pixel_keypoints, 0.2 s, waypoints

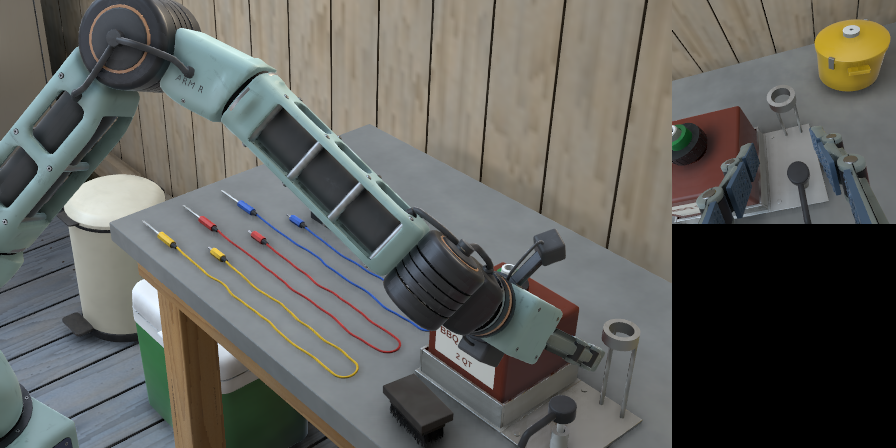R 245 127 1131, 57 28 77, 66 40 -63, 58. Base. Camera 879, 0 -85 -53

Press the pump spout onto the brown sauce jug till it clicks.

R671704520696702516749750519 B500500500
